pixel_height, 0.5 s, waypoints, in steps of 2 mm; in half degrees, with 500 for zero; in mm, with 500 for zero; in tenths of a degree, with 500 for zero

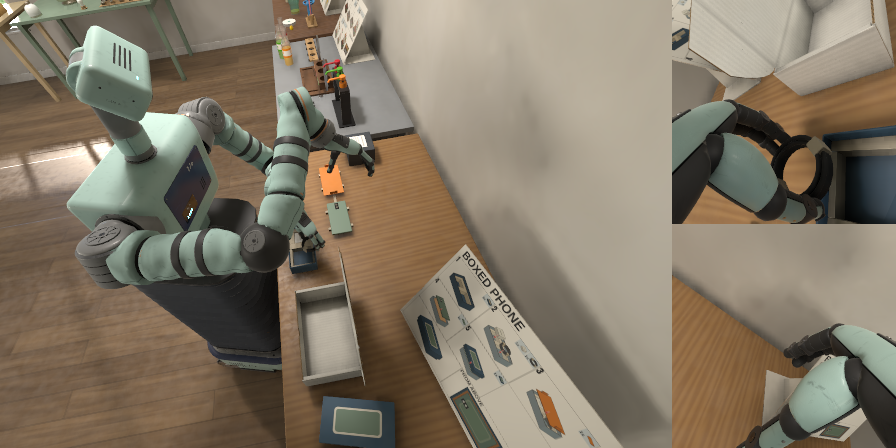R -15 537 573, 0 100 0, 99 0 -10, 81, tips 13 -10 103, 18 89 104, 3 90 105. L -155 819 557, 1 100 1, -77 0 64, 54, tips 13 -5 105, 18 -72 105, 3 -71 105. Base. Camera 1692, -7 79 60, 100 9 0

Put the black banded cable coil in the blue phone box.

R349169577t500500500i500500500m500500500 L297244437499512501485t500490500i500507500m500504499 B500500500
